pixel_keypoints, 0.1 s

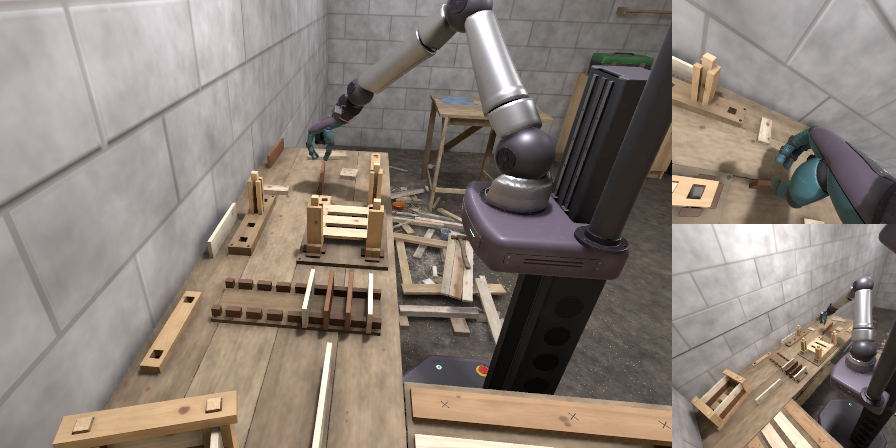R -49 -215 1275, -4 86 51, -92 -23 33, 20, tips 15 29 125, 24 64 125, 6 64 126, -10 40 66, -21 39 59. Base. Camera 606, 3 -86 -51

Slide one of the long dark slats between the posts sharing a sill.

R485339561489394561481392553t500500500i500500500m500500500r500500500l500500500 B500500500
